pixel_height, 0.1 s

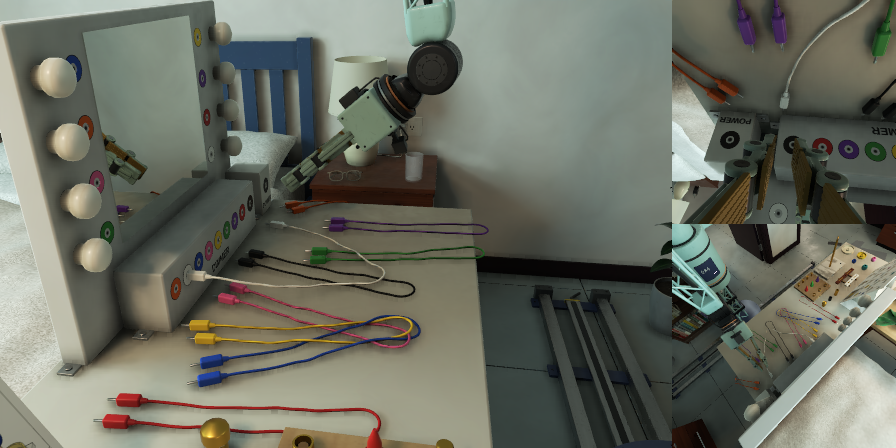R -83 360 1041, -73 64 22, -30 -1 -96, 21. Camera 479, -1 41 91, 100 2 0

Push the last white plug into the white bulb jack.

R297177114501501500500
